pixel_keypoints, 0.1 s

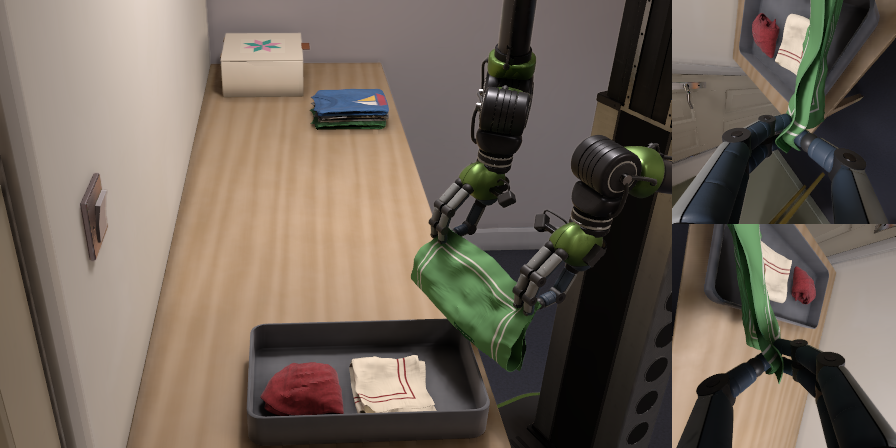R 182 16 1363, -63 77 7, -61 -45 -65, 0, tips 0 -15 143, 12 -2 144, -12 -3 145. L 290 121 1188, -64 77 7, 61 45 65, 0, tips 0 12 144, 12 0 146, -12 -1 145. Base. Camera 914, 1 -86 -51

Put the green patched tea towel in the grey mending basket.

R645434499603517498597509498t500520491i500485492m500486492 L739526500691622501684613498t500478488i500519489m500516491 B500500500
